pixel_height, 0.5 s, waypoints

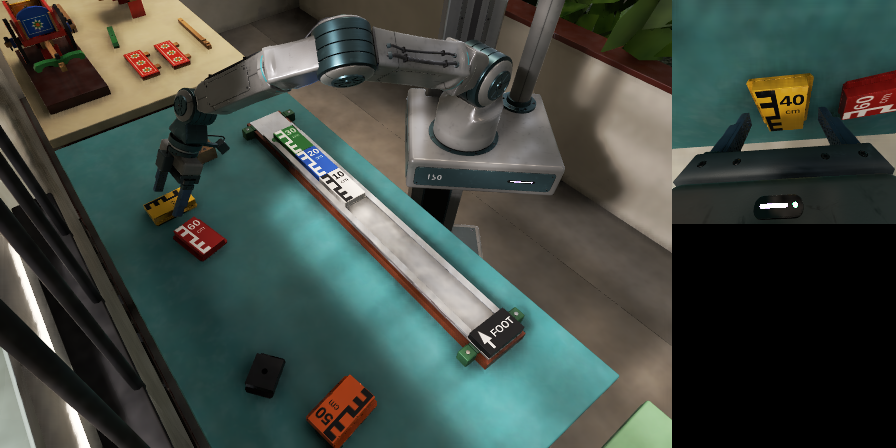R -379 757 737, -41 85 -33, 62 -1 -79, 90. Base. Camera 785, 0 75 66, 100 1 0

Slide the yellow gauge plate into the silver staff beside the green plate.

R167198026500500500460 B500500500
